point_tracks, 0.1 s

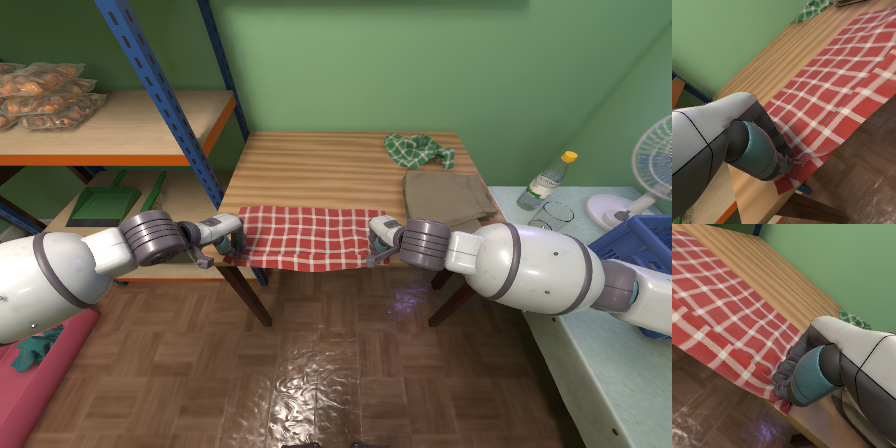R 119 76 688, -1 58 82, -20 -80 57, 0, tips 21 45 154, 31 61 155, 11 63 155. L -283 72 691, 0 58 82, -35 76 -54, 0, tips 21 -46 154, 29 -65 155, 3 -60 154. Base. Head 0 52. Camera 1385, 0 -62 -78
0: (383.6, 225.6, 0.590)
1: (377.5, 252.5, 0.682)
2: (375.5, 246.4, 0.694)
3: (0.021, 0.045, 0.154)
4: (0.031, 0.061, 0.155)
5: (0.011, 0.063, 0.155)
10: (220.8, 224.2, 0.593)
11: (234.9, 251.0, 0.685)
12: (238.8, 245.3, 0.696)
13: (0.021, -0.046, 0.154)
14: (0.029, -0.065, 0.155)
15: (0.003, -0.060, 0.154)
base: (0.000, 0.000, 0.000)
head: (0.001, 0.902)

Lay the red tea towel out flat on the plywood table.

0: (382.5, 219.1, 0.604)
1: (376.8, 247.4, 0.694)
2: (374.8, 241.7, 0.705)
3: (0.026, 0.084, 0.137)
4: (0.028, 0.038, 0.143)
5: (0.007, 0.049, 0.147)
10: (223.4, 218.3, 0.607)
11: (236.5, 246.6, 0.696)
12: (240.5, 241.0, 0.708)
13: (0.026, -0.087, 0.136)
14: (0.029, -0.039, 0.143)
15: (0.007, -0.049, 0.147)
